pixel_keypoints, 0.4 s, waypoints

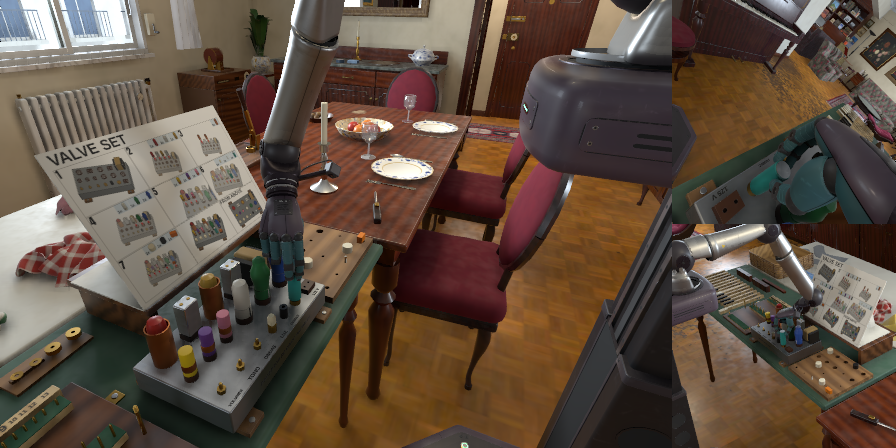R -79 86 703, 1 94 33, 13 33 -94, 18, tips 15 30 124, 23 62 125, 6 63 125, -10 40 64, -21 39 57. Base. Camera 558, 2 -87 -49

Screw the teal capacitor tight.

R465477493463565486454570513t503523491i498487496m499490496r500500496l501501496 B500500500
